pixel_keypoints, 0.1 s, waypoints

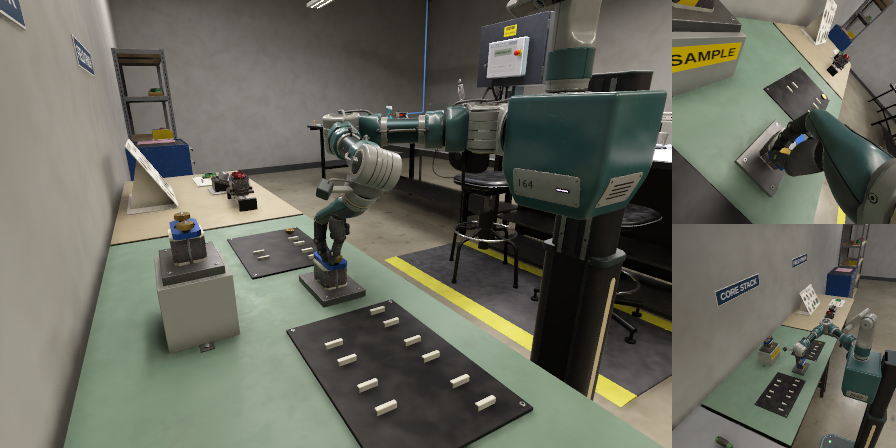R -9 67 784, 1 95 31, -66 -23 72, 6, tips 23 39 124, 23 58 125, 9 62 128, -10 40 66, -21 40 59. Base. Camera 390, -3 -95 -31

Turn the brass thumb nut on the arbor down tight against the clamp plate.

R496473510500558510497553510t490500499i500500500m496487497r500500500l499500499 B500500500
